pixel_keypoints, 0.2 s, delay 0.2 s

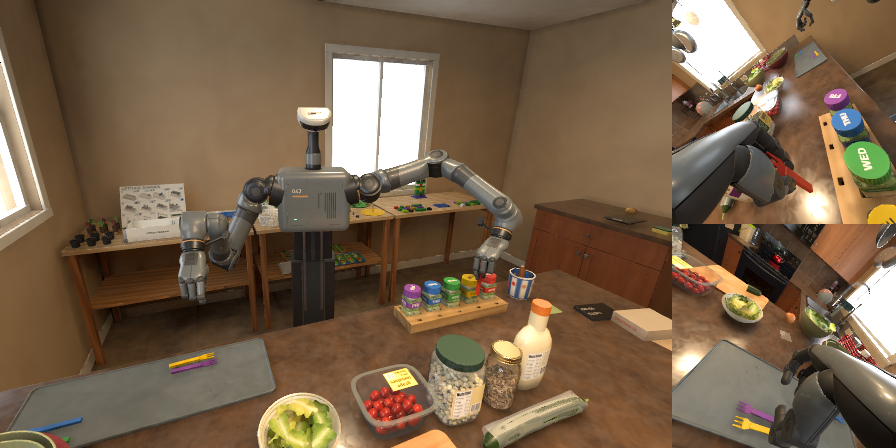R -382 213 920, 0 95 31, 19 31 -93, 16, tips 18 24 108, 26 68 109, 6 44 75, -13 40 67. L 490 174 1092, -3 95 31, 72 -19 67, 0, tips 17 -35 123, 24 -57 125, 6 -45 63, -14 -43 56. Base. Camera 701, 1 -95 -32

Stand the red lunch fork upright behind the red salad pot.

R360553500367604504364616496t500499500i500500500m500500500r500500500 L667527553663572553659575549t505484495i498517493m500500500r500500500 B500500500
